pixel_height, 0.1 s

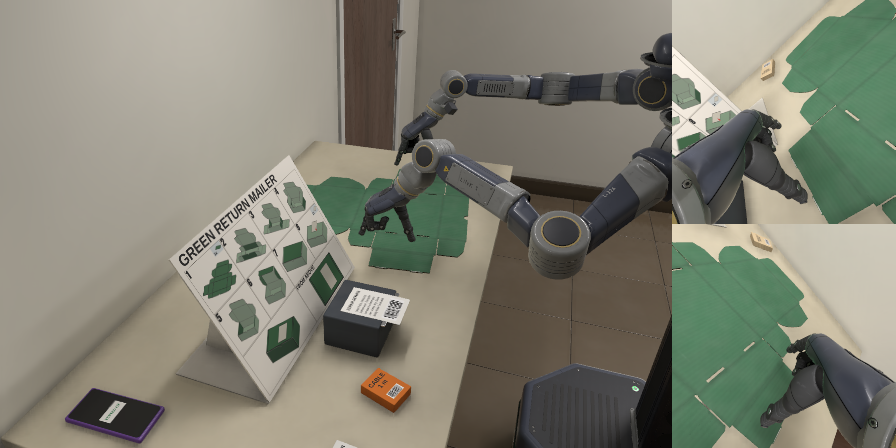R 223 670 1475, 9 99 -5, -100 9 -2, 72, tips 15 -12 123, 15 106 124, 6 43 75, -10 40 66, -21 39 60. L 100 663 1056, 7 100 -2, 93 -7 -36, 72, tips 15 12 123, 15 -106 124, 6 -43 75, -10 -40 67, -21 -39 60. Base. Camera 742, -1 51 86, 100 2 0

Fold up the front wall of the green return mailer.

R411154075504509501499t500500500i500500500m500500500r500500500l500500500 L385233078500500500499t500500500i500500500m500500500r500500500l500500500 B500500500
